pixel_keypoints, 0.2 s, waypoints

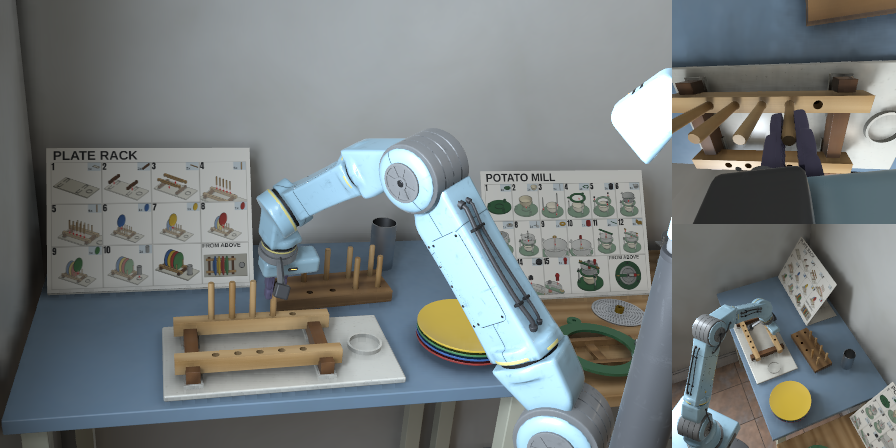R -119 125 1394, -17 79 59, 92 -9 38, 11. Camera 1638, 6 -91 -40

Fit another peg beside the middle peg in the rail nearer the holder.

R442524500425601499445596501
